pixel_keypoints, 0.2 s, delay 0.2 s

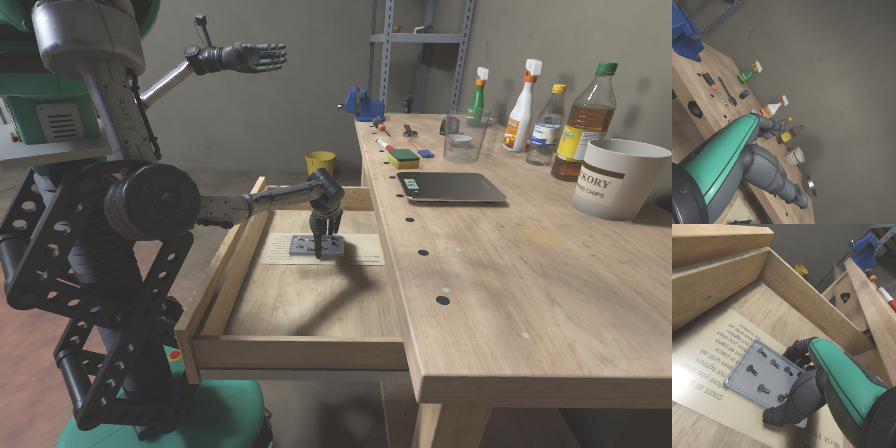R -43 48 877, -4 88 48, 0 -48 88, 82, tips 16 -3 124, 21 94 125, 4 94 125, -13 95 122, -27 90 109. L -193 -470 921, 68 24 -69, -73 28 -62, 96, tips 15 12 123, 21 -106 124, 4 -106 125, -13 -107 122, -28 -104 102. Camera 472, 1 -88 -47

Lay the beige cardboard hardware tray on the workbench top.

R483460498482538507483511490t500518501i500491501m500496500r500498500l499501500 L406244500
